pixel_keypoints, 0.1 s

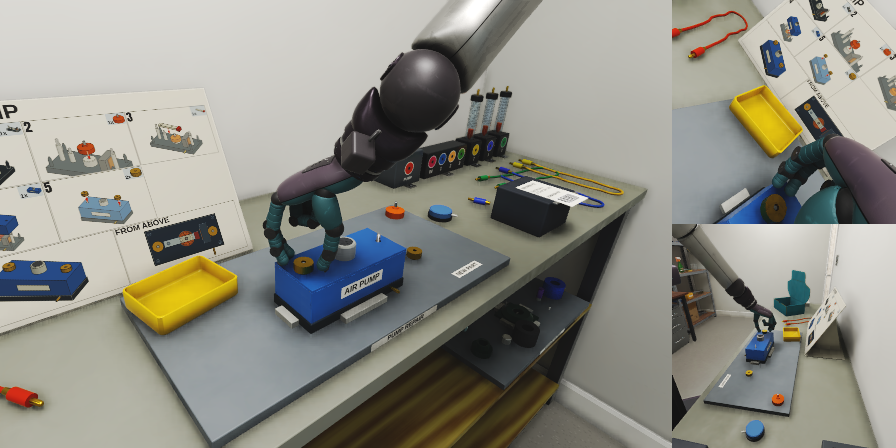R -40 40 515, -5 89 45, -94 -20 29, 35, tips 15 21 125, 24 71 126, 7 72 125, -9 40 66, -21 39 59. Camera 369, 5 -89 -45

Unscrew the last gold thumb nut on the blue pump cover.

R468416504483558507450546501t500505500i500493500m500495500l500500500
